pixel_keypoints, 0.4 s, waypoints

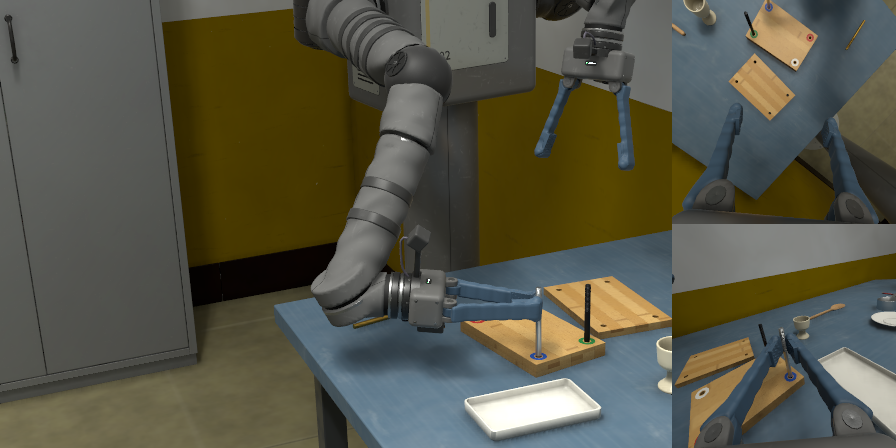R 262 109 1458, 99 7 -11, -12 32 -94, 6. L 378 -103 1663, -13 98 12, -78 -17 61, 124. Camera 694, -6 -94 -33

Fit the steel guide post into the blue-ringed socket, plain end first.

R604613501693619499694628502
